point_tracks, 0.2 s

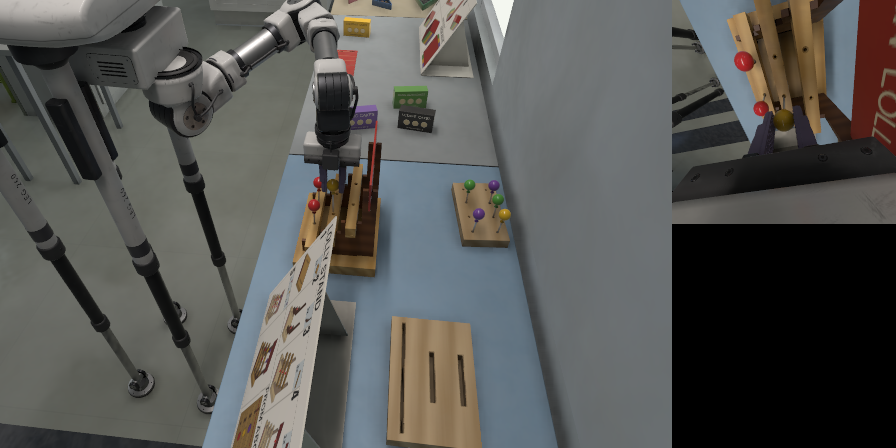R -6 -82 1003, 0 71 71, 99 8 -8, 25. Base. Camera 856, -1 -70 -71
0: (331.8, 138.2, 0.918)
1: (321.5, 184.0, 1.005)
2: (342.6, 185.6, 1.001)
base: (0.000, 0.000, 0.000)

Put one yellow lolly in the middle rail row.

0: (332.2, 140.1, 0.922)
1: (327.7, 186.0, 1.008)
2: (337.1, 186.7, 1.006)
